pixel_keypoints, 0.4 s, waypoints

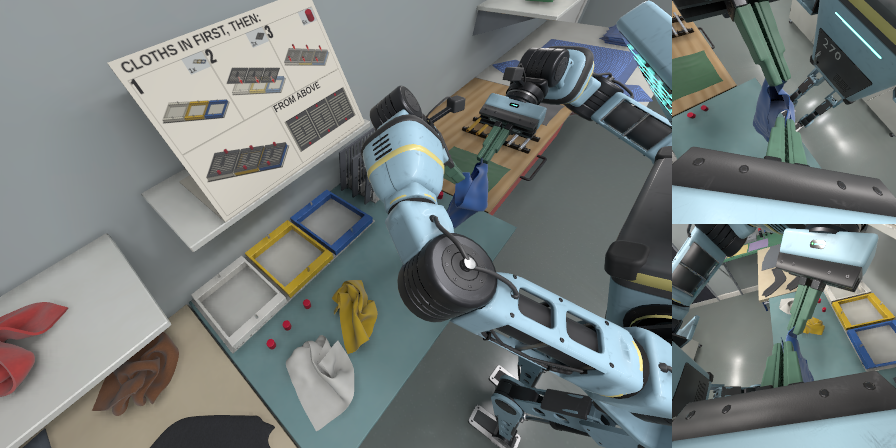R 316 -144 634, -52 85 9, -72 -49 50, 3. L 260 -105 643, 74 45 51, 0 75 -66, 2. Base. Camera 821, -9 -64 -76

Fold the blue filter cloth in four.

R679322499654401497641393502 L586378497619431501618423494 B501500500
